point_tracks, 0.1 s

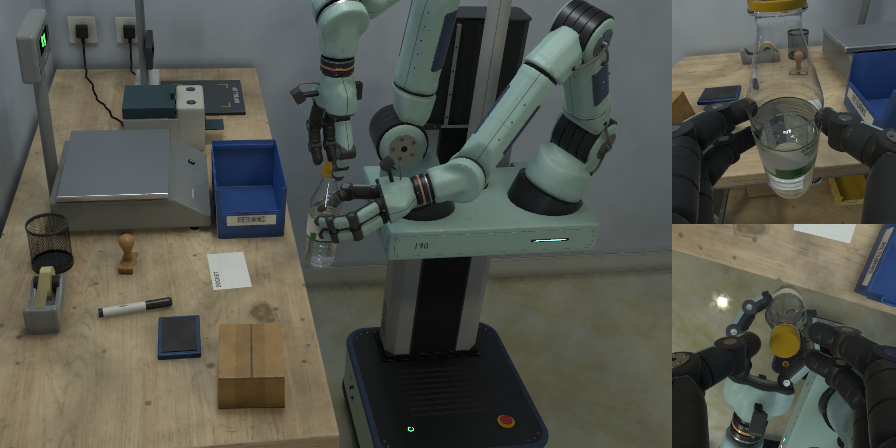R -8 -118 1526, -6 85 52, -37 -51 78, 43, tips 0 -34 176, 15 32 178, -15 32 178. L -19 -15 1588, -96 27 5, -11 -53 84, 53, tips 0 41 176, 15 -34 178, -15 -35 178. Camera 965, 6 -85 -52
0: (334.1, 100.6, 1.463)
1: (336.8, 167.8, 1.502)
2: (324.6, 152.7, 1.551)
3: (0.000, -0.034, 0.176)
4: (0.015, 0.032, 0.178)
5: (-0.015, 0.032, 0.178)
10: (384.6, 198.4, 1.582)
11: (323.4, 205.8, 1.619)
12: (327.1, 225.3, 1.557)
13: (0.000, 0.041, 0.176)
14: (0.015, -0.034, 0.178)
15: (-0.015, -0.035, 0.178)

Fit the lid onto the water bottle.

0: (335.2, 99.9, 1.462)
1: (337.0, 166.2, 1.503)
2: (326.4, 153.1, 1.546)
3: (0.000, -0.030, 0.176)
4: (0.015, 0.027, 0.178)
5: (-0.015, 0.028, 0.178)
10: (384.8, 198.1, 1.582)
11: (323.9, 207.4, 1.612)
12: (326.9, 222.9, 1.563)
13: (0.000, 0.019, 0.171)
14: (0.015, -0.018, 0.174)
15: (-0.015, -0.017, 0.174)
